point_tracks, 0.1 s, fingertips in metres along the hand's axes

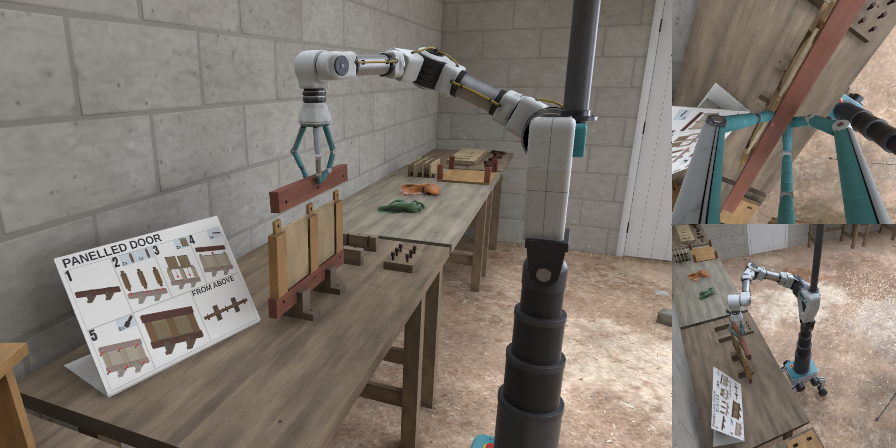R -53 -116 1353, 1 96 27, 92 10 -39, 15, tips 0 -22 199, 5 9 196, -4 9 196. Base. Camera 1439, 0 -96 -28
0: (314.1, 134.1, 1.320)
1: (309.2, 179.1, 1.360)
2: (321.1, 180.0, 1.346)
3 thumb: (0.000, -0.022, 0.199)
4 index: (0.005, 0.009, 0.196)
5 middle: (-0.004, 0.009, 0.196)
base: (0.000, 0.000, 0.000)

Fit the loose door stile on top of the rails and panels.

0: (309.7, 133.8, 1.325)
1: (307.0, 178.7, 1.362)
2: (314.0, 179.3, 1.354)
3 thumb: (0.000, 0.003, 0.191)
4 index: (-0.007, -0.008, 0.188)
5 middle: (0.009, -0.010, 0.187)
